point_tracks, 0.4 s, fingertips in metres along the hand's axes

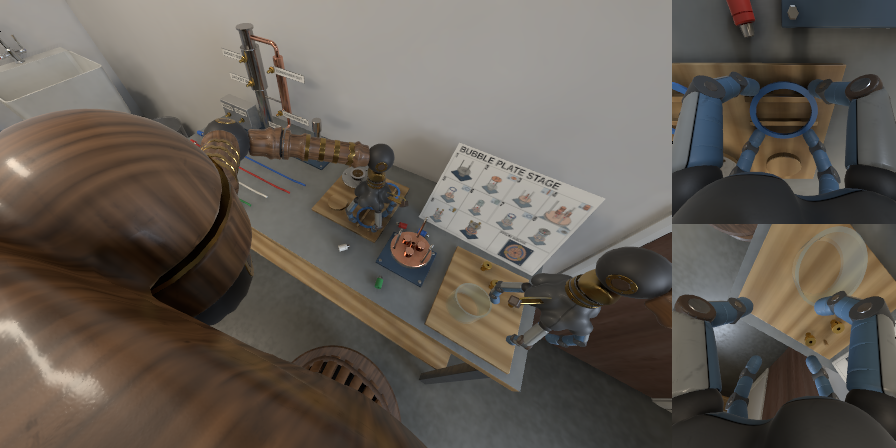R 478 239 624, 1 57 82, 68 -60 42, 118, tips 0 -69 179, 68 0 179, 0 68 179, -68 0 179. L 130 -30 943, 0 57 82, 21 80 -56, 98, tips 0 58 179, 59 0 179, 0 -59 179, -59 0 179. Camera 1610, 0 -57 -82
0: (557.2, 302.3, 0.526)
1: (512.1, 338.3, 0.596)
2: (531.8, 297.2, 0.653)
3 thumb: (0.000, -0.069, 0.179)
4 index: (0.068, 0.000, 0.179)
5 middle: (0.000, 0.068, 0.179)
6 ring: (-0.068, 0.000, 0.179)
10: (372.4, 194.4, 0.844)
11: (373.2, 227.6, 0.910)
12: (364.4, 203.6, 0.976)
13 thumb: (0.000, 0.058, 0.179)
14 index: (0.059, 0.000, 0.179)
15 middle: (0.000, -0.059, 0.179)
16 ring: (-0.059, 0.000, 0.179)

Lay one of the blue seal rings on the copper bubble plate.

0: (557.2, 302.4, 0.526)
1: (512.1, 338.4, 0.595)
2: (531.9, 297.1, 0.653)
5 middle: (0.000, 0.069, 0.179)
6 ring: (-0.069, 0.000, 0.179)
10: (373.3, 191.4, 0.831)
11: (373.4, 223.5, 0.902)
12: (365.6, 202.6, 0.958)
13 thumb: (0.000, 0.053, 0.178)
14 index: (0.050, -0.001, 0.177)
15 middle: (0.000, -0.050, 0.177)
16 ring: (-0.051, 0.000, 0.177)
